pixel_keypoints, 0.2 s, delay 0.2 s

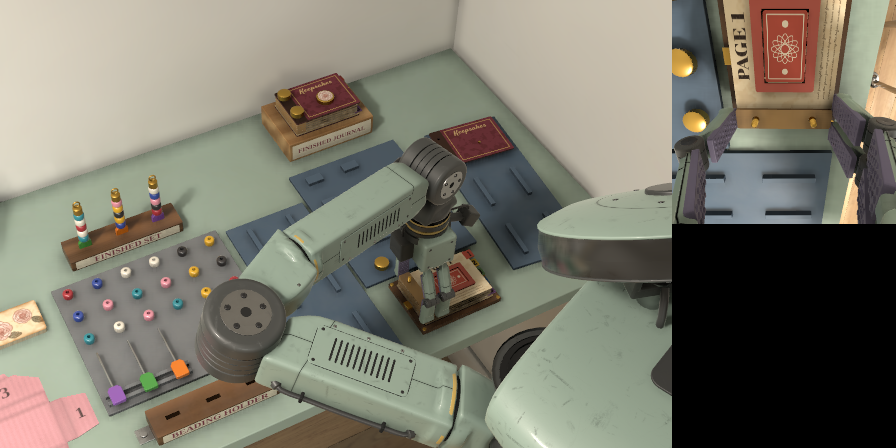R 121 96 1653, -2 67 74, 47 66 -59, 81. Base. Camera 1328, 2 -67 -74

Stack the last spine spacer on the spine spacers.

R587514500561555502601636497 B500500500
